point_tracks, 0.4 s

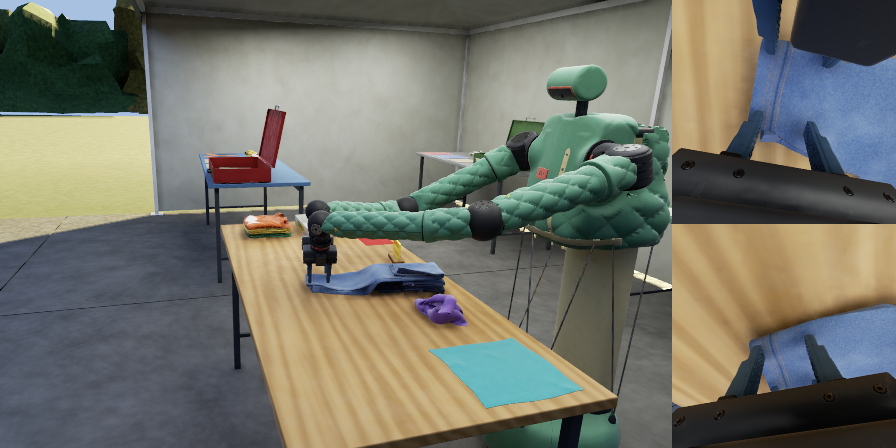R -66 164 1749, -1 100 5, 99 0 11, 50. L -58 186 1666, -5 89 45, 100 0 10, 51. Base. Camera 644, 3 -97 -25
0: (316.6, 235.4, 1.743)
1: (306.6, 269.0, 1.745)
2: (326.2, 268.8, 1.753)
10: (319.1, 247.1, 1.612)
11: (328.4, 277.6, 1.670)
12: (307.5, 277.7, 1.663)
base: (0.000, 0.000, 0.000)

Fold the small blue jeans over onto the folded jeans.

0: (316.7, 235.9, 1.742)
1: (306.7, 269.5, 1.744)
2: (326.4, 269.3, 1.752)
10: (319.1, 247.4, 1.612)
11: (328.3, 278.0, 1.670)
12: (307.5, 278.1, 1.663)
